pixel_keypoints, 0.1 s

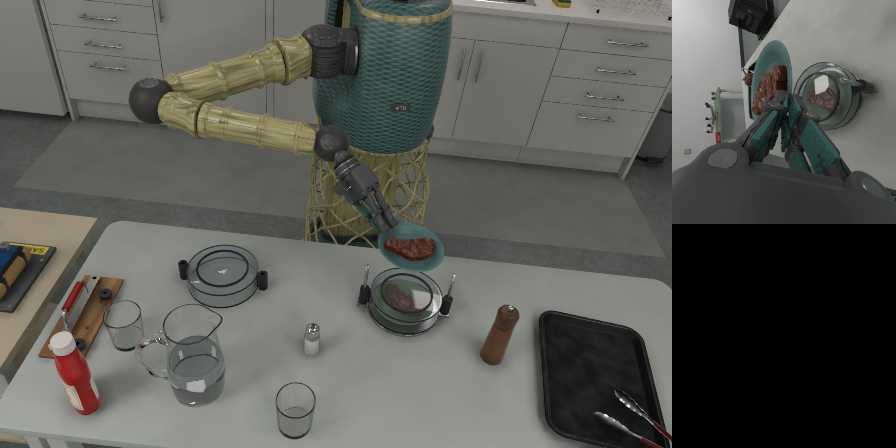R 115 1 1307, 55 83 -5, -46 35 81, 5. Base. Camera 1071, 7 -76 -65

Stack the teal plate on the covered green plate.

R524454517553513520549517515
